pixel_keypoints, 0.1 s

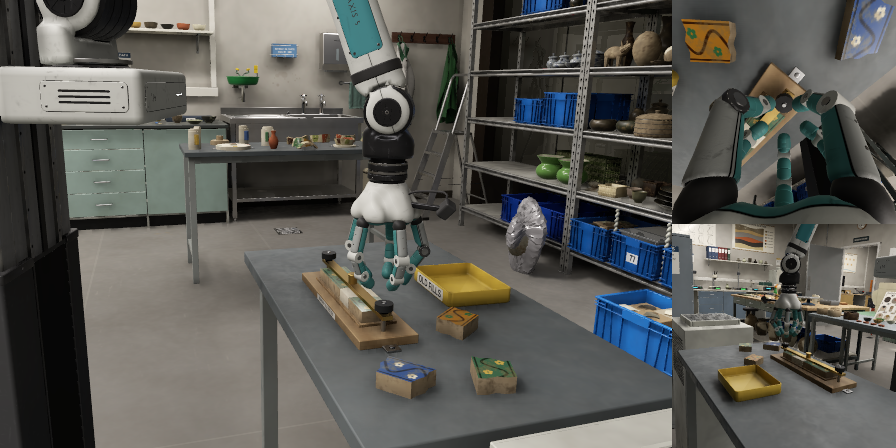R 74 80 928, -2 97 23, -100 -1 -4, 43, tips 0 -30 147, 28 -9 147, 17 24 147, -17 24 146, -28 -9 147. Base. Camera 397, 2 -97 -23

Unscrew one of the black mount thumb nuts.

R549477503568590503524590503t500500500i500500500m500500499r500500500l500500499 B500500500
